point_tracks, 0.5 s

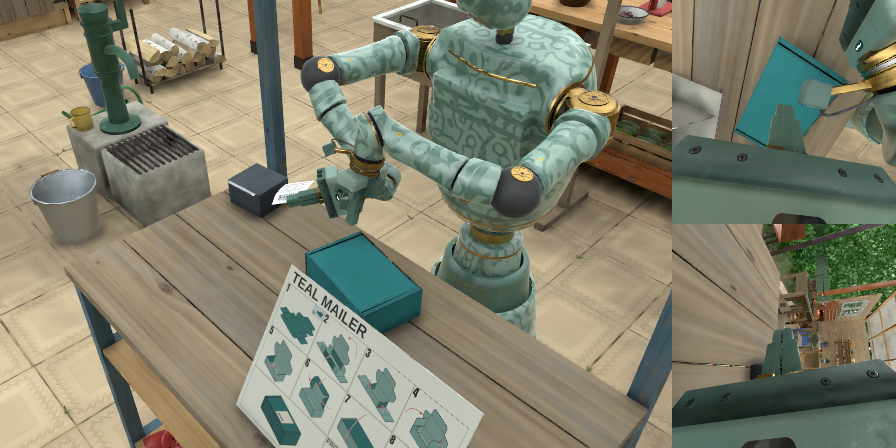R -100 -53 1465, -97 21 16, -26 -75 -60, 0. L 34 -12 1343, -19 82 54, 65 -31 70, 0. Base. Camera 1001, -1 -80 -61
0: (342.2, 188.7, 1.446)
1: (293.0, 203.4, 1.471)
2: (290.3, 196.5, 1.459)
10: (363.7, 168.1, 1.278)
11: (354.2, 215.9, 1.350)
12: (348.3, 218.8, 1.336)
base: (0.000, 0.000, 0.000)

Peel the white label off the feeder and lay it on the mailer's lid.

0: (381.3, 204.6, 1.414)
1: (332.9, 229.0, 1.404)
2: (330.9, 222.2, 1.391)
10: (363.9, 169.0, 1.278)
11: (354.5, 216.7, 1.350)
12: (348.5, 219.7, 1.336)
